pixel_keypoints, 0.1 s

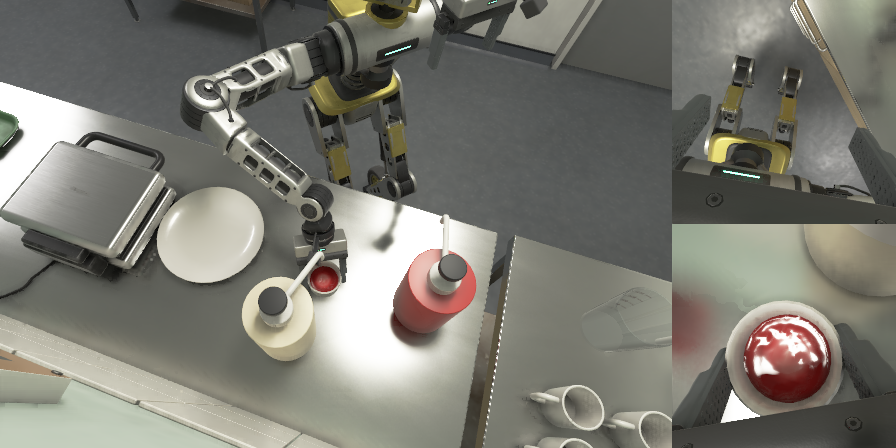R -27 128 890, 7 82 57, -98 15 -9, 76. L 225 -311 692, -2 44 90, -90 39 -21, 110. Camera 1758, 2 -44 -90

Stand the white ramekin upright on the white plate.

R483517498506574498468583498
